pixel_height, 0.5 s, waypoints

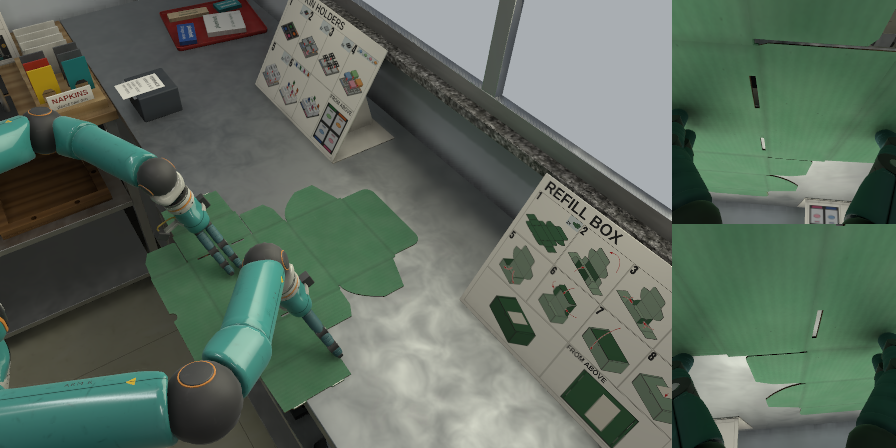R -54 944 667, 27 93 24, -56 -5 82, 126, tips 0 -100 128, 12 99 131, -12 99 131. L -263 945 865, 32 94 16, -54 4 84, 126, tips 0 100 127, 12 -100 130, -12 -99 131. Base. Camera 948, 0 72 70, 100 0 0

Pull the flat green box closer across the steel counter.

R309318000501499502500t500503502i500501499m500501499 L214245000497498500500t500493505i500500500m500499500 B500500500
